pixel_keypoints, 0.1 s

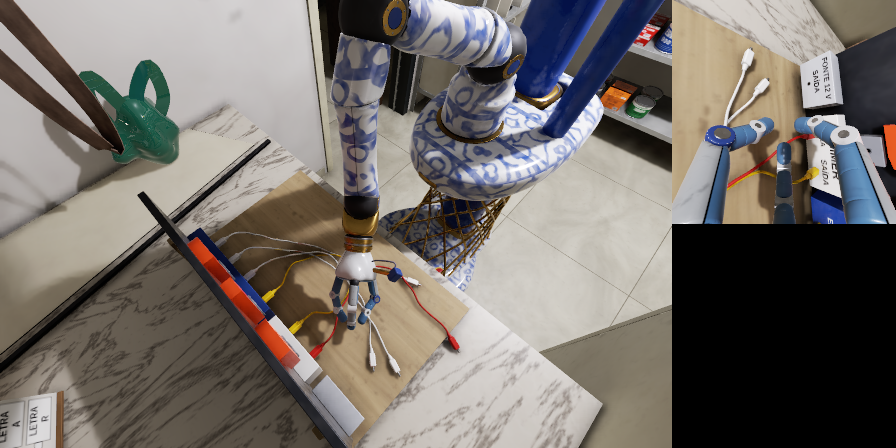R 35 202 679, -7 99 9, -91 -3 -40, 28, tips 0 -22 147, 19 11 147, -19 11 147. Base. Camera 772, -6 -52 -85

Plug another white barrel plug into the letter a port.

R529574502539653504518661497t500499500i500500500m500500500 B500500500
